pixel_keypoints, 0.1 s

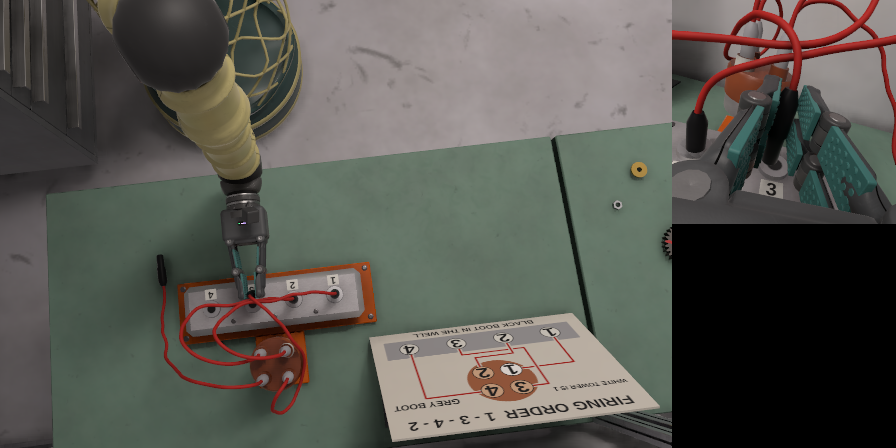R -154 118 1027, 12 98 -14, -99 11 -2, 17. Camera 1175, 0 -18 -98

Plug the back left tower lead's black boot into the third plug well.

R406508505418602501407604501
